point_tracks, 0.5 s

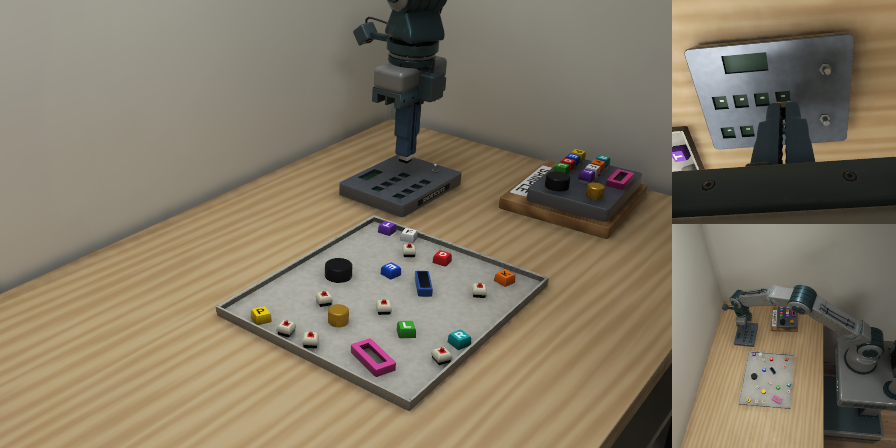R 99 -110 1177, -2 89 45, 63 -33 70, 3. Base. Camera 1318, 2 -89 -45
0: (410.6, 61.7, 1.124)
1: (400.4, 147.1, 1.169)
2: (409.7, 142.8, 1.185)
base: (0.000, 0.000, 0.000)

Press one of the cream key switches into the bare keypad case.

0: (410.5, 71.0, 1.129)
1: (400.7, 155.2, 1.176)
2: (409.0, 151.3, 1.190)
base: (0.000, 0.000, 0.001)
